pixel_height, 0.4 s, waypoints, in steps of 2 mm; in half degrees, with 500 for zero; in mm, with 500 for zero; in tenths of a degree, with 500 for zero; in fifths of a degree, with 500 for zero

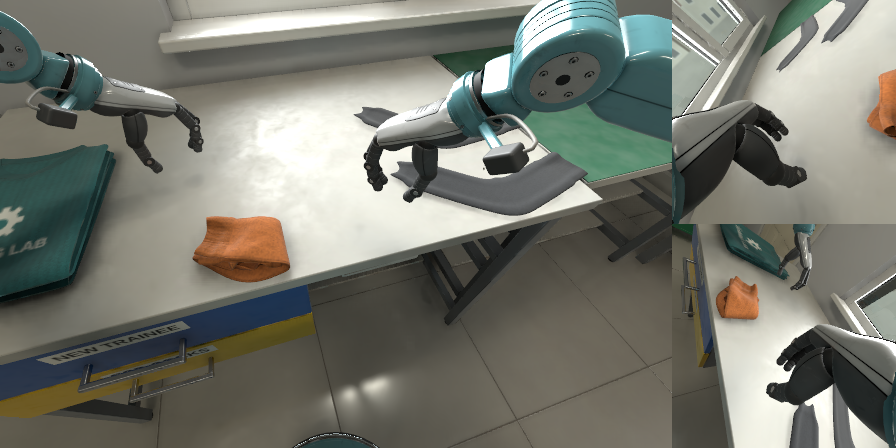R 84 285 290, 0 100 0, -83 0 56, 31, tips 15 24 124, 21 69 125, 4 70 125. L -274 302 388, 0 100 0, -63 0 -78, 58, tips 15 -10 124, 21 -83 125, 4 -83 125. Base. Head 0 52. Camera 1193, 0 79 62, 100 0 0

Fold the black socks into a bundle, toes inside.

R394187454499498499501t500500500i500500500m500500500 L175153445500500500499t500499500i500500500m500500500 B544393499
